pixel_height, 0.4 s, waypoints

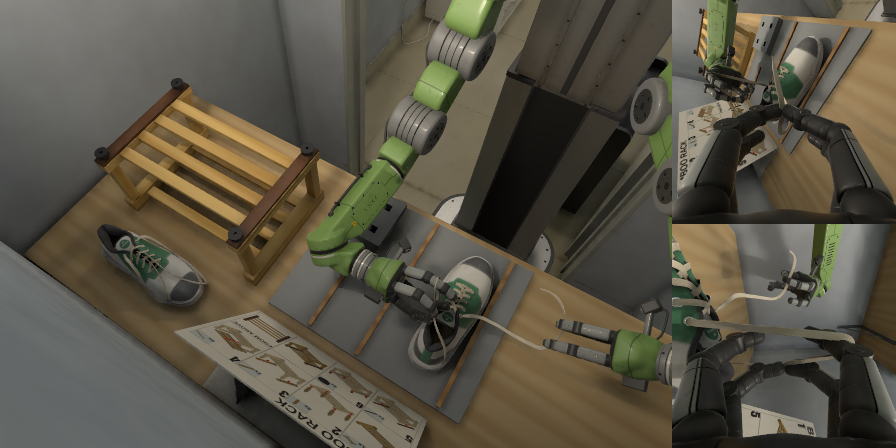R 156 841 293, 83 -5 -56, -4 -100 3, 40, tips 18 -27 140, 18 29 147, -18 8 132, -18 -7 132. L 351 827 235, -65 61 44, 70 72 4, 0, tips 18 3 143, 18 -8 144, -18 -31 146, -18 38 146. Base. Camera 1024, -4 87 49, 100 4 0

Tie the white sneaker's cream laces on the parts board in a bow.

R441308184500500500502i500502499m500497499r500502498 L557323222542463477500t500493496i500512494m500500500r500500500 B500500500
